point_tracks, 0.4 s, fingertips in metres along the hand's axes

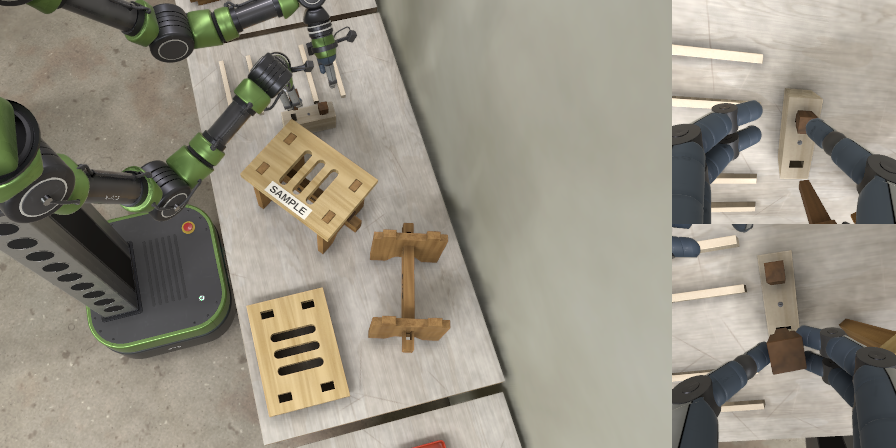R -110 -328 1572, 22 26 94, 21 93 -31, 18, tips 0 -16 144, 12 18 147, -12 19 146. L -17 -391 1620, 11 42 90, 25 87 -43, 35, tips 0 27 145, 12 -26 147, -12 -26 147. Base. Camera 1535, 1 -36 -93
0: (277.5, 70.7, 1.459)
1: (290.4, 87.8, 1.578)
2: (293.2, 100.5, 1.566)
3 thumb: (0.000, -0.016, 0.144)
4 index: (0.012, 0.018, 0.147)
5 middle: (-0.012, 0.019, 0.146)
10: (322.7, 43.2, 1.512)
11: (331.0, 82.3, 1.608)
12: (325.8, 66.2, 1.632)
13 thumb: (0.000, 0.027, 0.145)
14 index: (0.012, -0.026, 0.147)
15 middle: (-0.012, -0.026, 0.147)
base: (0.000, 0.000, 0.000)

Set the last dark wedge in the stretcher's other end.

0: (297.7, 89.4, 1.403)
1: (312.9, 104.1, 1.520)
2: (314.4, 112.5, 1.514)
3 thumb: (0.000, 0.000, 0.137)
4 index: (0.012, 0.001, 0.140)
5 middle: (-0.012, 0.008, 0.142)
10: (315.9, 59.7, 1.519)
11: (326.7, 95.2, 1.619)
12: (321.7, 78.5, 1.640)
13 thumb: (0.000, 0.026, 0.146)
14 index: (0.012, -0.025, 0.146)
15 middle: (-0.012, -0.026, 0.146)
